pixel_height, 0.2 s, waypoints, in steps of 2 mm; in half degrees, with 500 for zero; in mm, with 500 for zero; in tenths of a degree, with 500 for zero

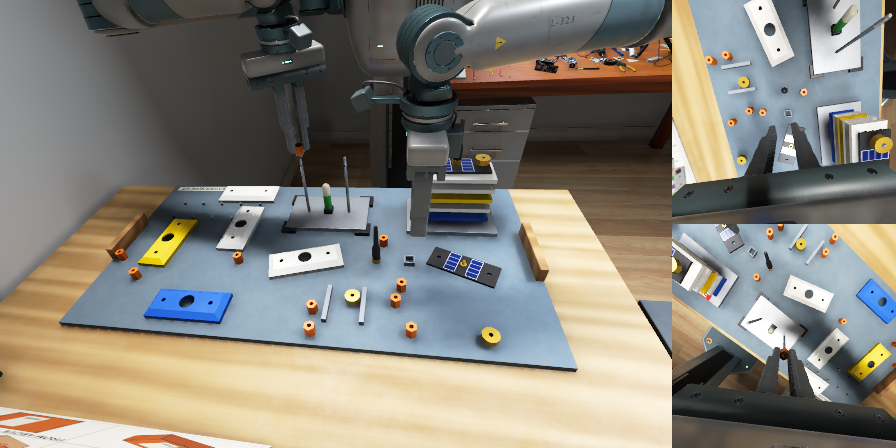R -100 300 601, 0 100 0, -93 0 -37, 15. L 100 365 427, 0 100 0, 15 0 99, 28. Base. Camera 1344, -6 64 76, 100 9 0

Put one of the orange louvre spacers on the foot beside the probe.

R298147518500500500494 B500500500
